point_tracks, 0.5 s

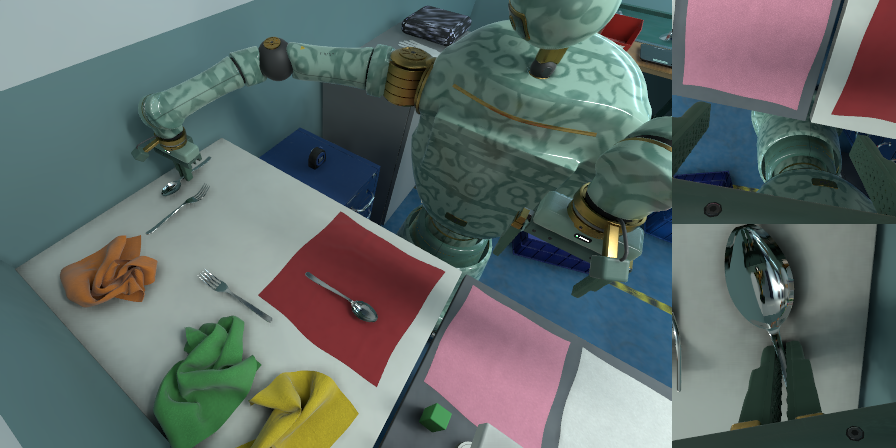R -422 -138 855, -15 55 82, -89 -44 14, 6. L 315 67 471, -4 61 79, -81 -49 33, 110. Base. Camera 1405, 4 -61 -79
0: (172.6, 141.0, 0.756)
1: (189.0, 175.9, 0.853)
2: (181.3, 172.0, 0.856)
10: (592.7, 218.2, 0.376)
11: (496.6, 244.7, 0.493)
12: (583.1, 289.4, 0.450)
base: (0.000, 0.000, 0.000)

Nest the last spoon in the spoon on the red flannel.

0: (180.3, 135.1, 0.686)
1: (196.8, 173.9, 0.783)
2: (187.7, 170.5, 0.784)
10: (591.8, 218.1, 0.376)
11: (496.0, 244.6, 0.493)
12: (582.5, 289.3, 0.450)
